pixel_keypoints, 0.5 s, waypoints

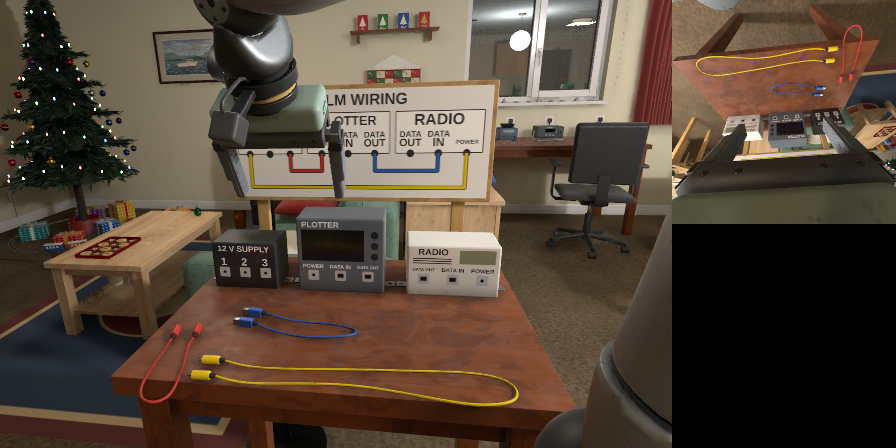R -56 -46 510, 10 66 74, -99 -2 15, 110. Base. Camera 425, -3 -95 -30

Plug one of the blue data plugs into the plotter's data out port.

R433365525
